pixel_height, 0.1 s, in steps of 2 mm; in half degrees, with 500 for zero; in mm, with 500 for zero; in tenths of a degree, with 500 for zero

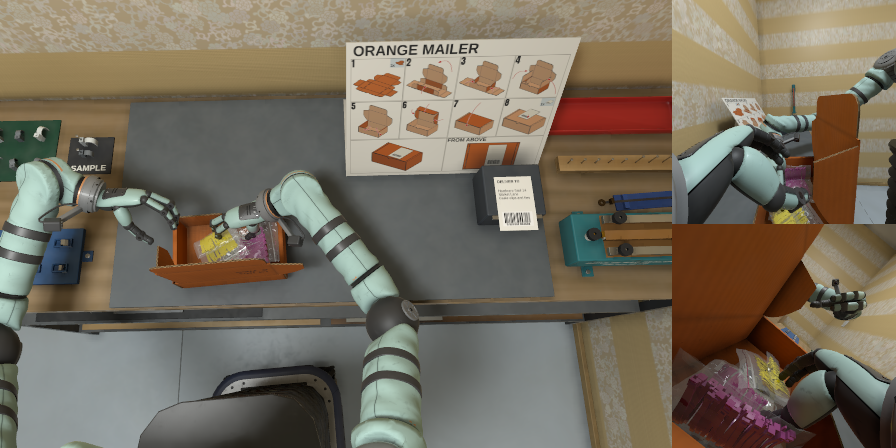R -213 973 262, -32 93 -16, -94 -33 -5, 46, tips 16 11 104, 18 70 106, 3 70 105. L -318 839 231, 53 63 -57, -84 31 -44, 42, tips 13 -12 104, 18 -66 105, 3 -66 105. Base. Camera 1808, 0 96 28, 100 0 0

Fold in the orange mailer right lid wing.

R235235413499500501513t506486500i500500500m500500500 L160230484t500500500m500500500 B500500500
